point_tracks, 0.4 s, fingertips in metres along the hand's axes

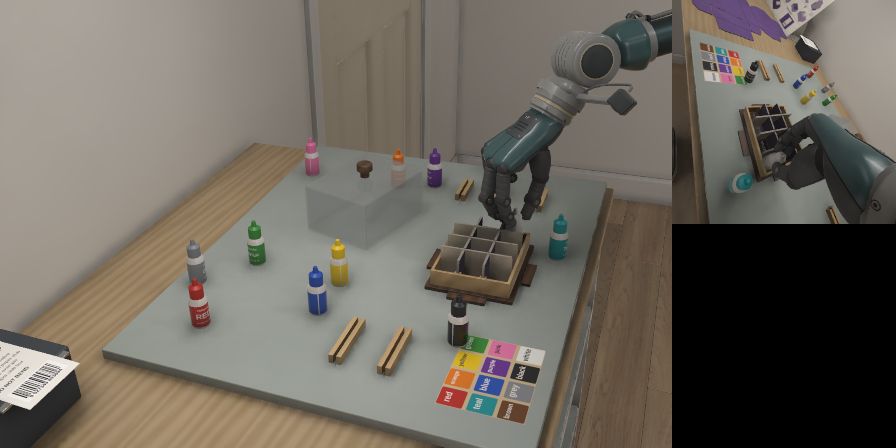R 245 -14 1069, 6 89 46, -93 22 -30, 14, tips 15 31 124, 24 59 126, 6 60 125, -11 42 58, -22 42 53. Base. Camera 596, -5 -87 -48
0: (518.9, 129.9, 1.014)
1: (525.1, 209.9, 1.074)
2: (503.8, 215.3, 1.064)
3 thumb: (0.015, 0.031, 0.124)
4 index: (0.024, 0.059, 0.126)
5 middle: (0.006, 0.060, 0.125)
6 ring: (-0.011, 0.042, 0.058)
7 little: (-0.022, 0.042, 0.053)
base: (0.000, 0.000, 0.000)

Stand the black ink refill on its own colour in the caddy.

0: (520.2, 117.1, 1.004)
1: (532.2, 197.1, 1.068)
2: (498.8, 205.3, 1.052)
3 thumb: (0.015, 0.023, 0.124)
4 index: (0.024, 0.071, 0.126)
5 middle: (0.006, 0.070, 0.125)
6 ring: (-0.011, 0.042, 0.061)
7 little: (-0.022, 0.040, 0.056)
